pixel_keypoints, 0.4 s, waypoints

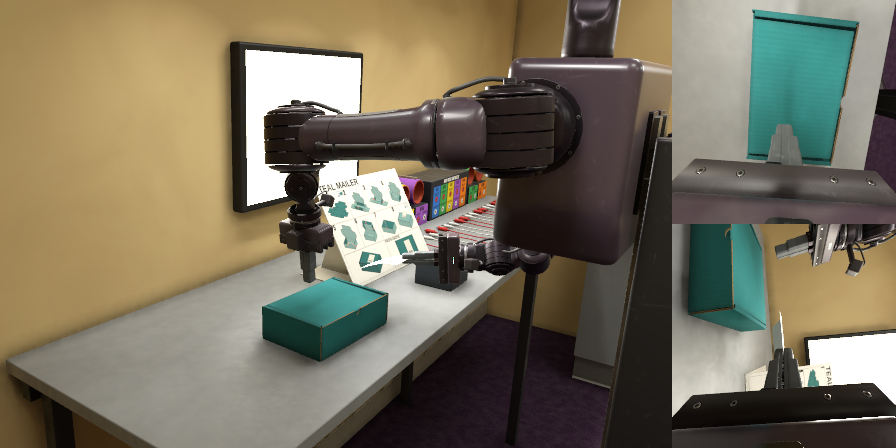R 168 81 1334, -98 2 19, -6 -98 -19, 0. L -57 111 1208, 5 93 36, 80 18 -58, 0. Base. Camera 1474, 3 -97 -25

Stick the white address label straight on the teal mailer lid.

R583568427529574430529565431 L469498500477578499468574502 B500500500
